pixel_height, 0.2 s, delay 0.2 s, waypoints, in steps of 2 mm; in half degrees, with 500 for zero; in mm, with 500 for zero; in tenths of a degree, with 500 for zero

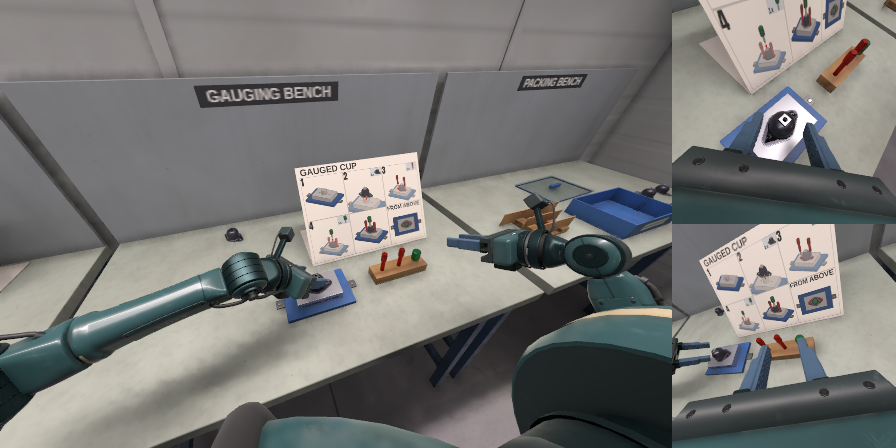R 282 337 390, -51 48 71, 85 19 49, 38. L -61 433 368, 43 69 58, 80 0 -59, 56. Base. Camera 1373, 0 60 80, 100 0 0

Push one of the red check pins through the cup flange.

R448237517497500500498 L307275474500500500500 B501500500
